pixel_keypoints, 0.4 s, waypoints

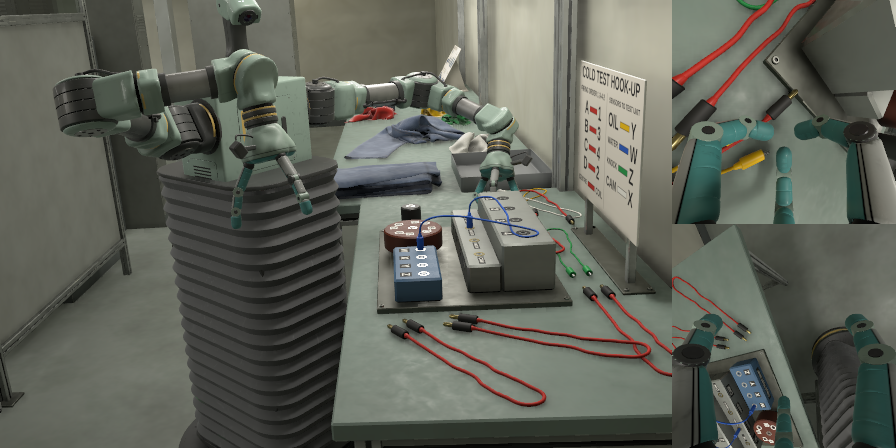R -93 -24 1228, 23 97 8, -54 6 84, 142, tips 0 -82 147, 71 41 147, -71 41 147. L 406 -40 1807, -13 95 -29, -30 -32 -90, 26, tips 0 21 133, 18 -11 132, -18 -10 132. Base. Camera 561, -8 -95 -29

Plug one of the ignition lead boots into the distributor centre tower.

R430378499469474500425483500t500500500i500500500m500500500 L665428489664489486664499490t500500500i500500500m500500500 B500500500
